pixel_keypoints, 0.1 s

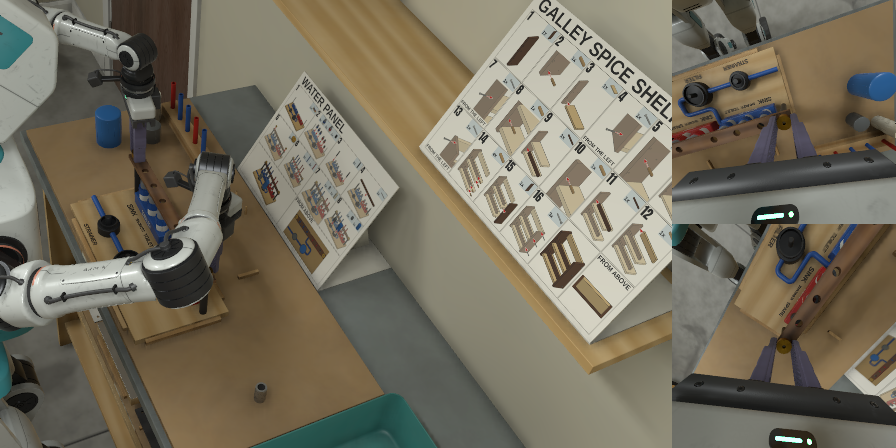R -252 90 1722, -15 71 69, 56 -51 65, 27. L -432 -158 1935, -15 70 69, -35 -70 63, 25. Base. Camera 1452, 15 -70 -69

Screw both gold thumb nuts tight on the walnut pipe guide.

R374502500365570506375565493 L302325500303386496302395503
